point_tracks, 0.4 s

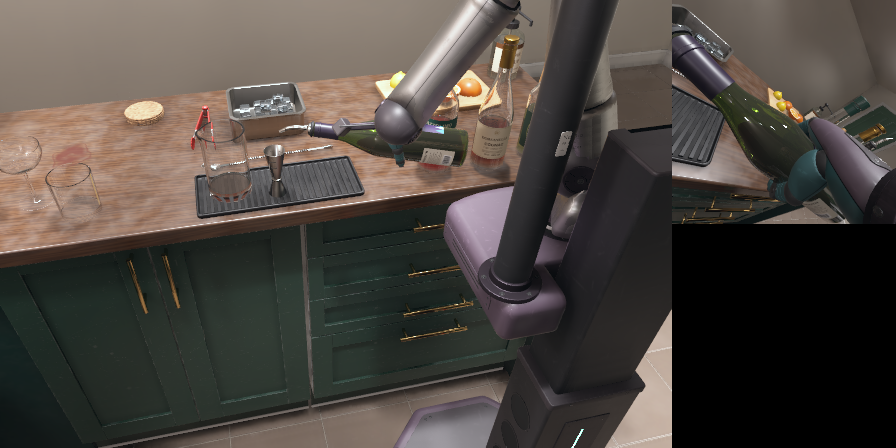R 131 -153 1117, 18 52 84, 8 -85 51, 49, tips 15 12 123, 21 76 125, 4 76 125, -13 82 122, -28 88 109. Camera 740, 0 -76 -65
0: (394.6, 105.4, 1.017)
1: (399.8, 160.4, 1.099)
2: (400.4, 133.6, 1.135)
3: (0.015, 0.012, 0.123)
4: (0.021, 0.076, 0.125)
5: (0.004, 0.076, 0.125)
6: (-0.013, 0.082, 0.122)
7: (-0.028, 0.088, 0.109)

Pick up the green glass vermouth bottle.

0: (383.0, 94.9, 1.004)
1: (401.3, 146.2, 1.085)
2: (400.5, 125.1, 1.113)
3: (0.014, 0.045, 0.117)
4: (0.020, 0.059, 0.122)
5: (0.004, 0.067, 0.122)
6: (-0.013, 0.078, 0.121)
7: (-0.026, 0.085, 0.110)
